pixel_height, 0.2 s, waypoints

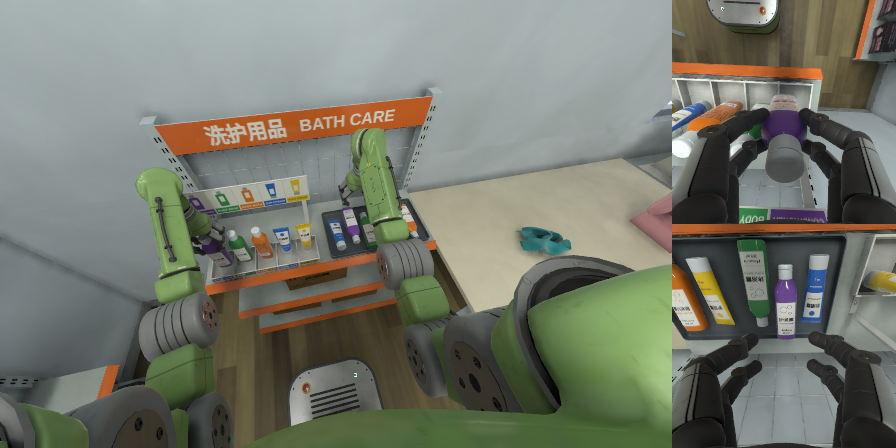R 73 587 553, -5 98 20, -98 0 -22, 55, tips 18 -36 147, 18 36 147, -18 36 147, -18 -36 147. L -389 602 361, 1 100 -1, -97 1 -23, 31, tips 19 23 146, 18 -24 146, -18 -21 145, -18 22 145. Base. Camera 778, 0 80 59, 100 0 0

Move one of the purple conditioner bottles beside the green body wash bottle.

R355196191500500500501t500500500i500500500m500500500r500500500 L207242157500501501485t499485494i500523491m500520492r500479491 B500500500
